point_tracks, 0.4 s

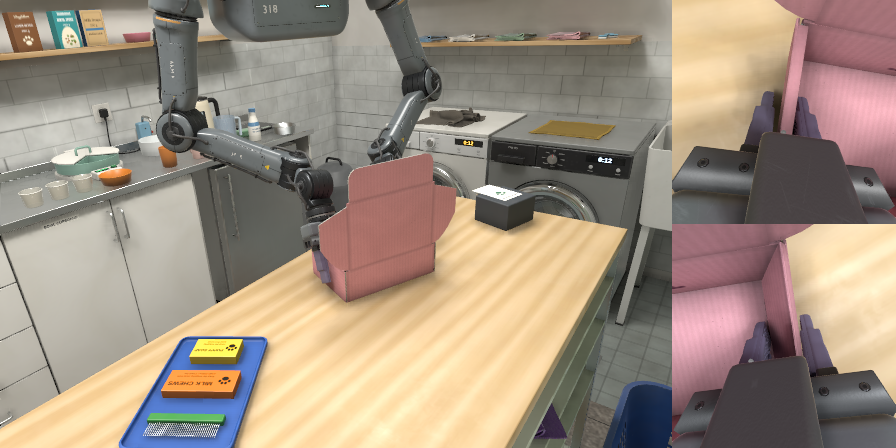R -3 114 1054, 22 97 -8, -87 16 -47, 35. L 195 66 1149, 34 93 -11, -87 28 -40, 24. Base. Camera 559, -6 -91 -40
0: (321.8, 222.0, 1.064)
1: (344.4, 271.9, 1.067)
2: (322.8, 277.2, 1.041)
10: (397.9, 204.1, 1.161)
11: (408.3, 252.9, 1.140)
12: (422.8, 247.5, 1.157)
base: (0.000, 0.000, 0.000)

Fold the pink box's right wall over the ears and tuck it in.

0: (319.8, 223.2, 1.064)
1: (338.5, 274.4, 1.062)
2: (322.3, 277.8, 1.042)
10: (396.7, 206.8, 1.168)
11: (407.6, 255.2, 1.145)
12: (422.1, 249.7, 1.162)
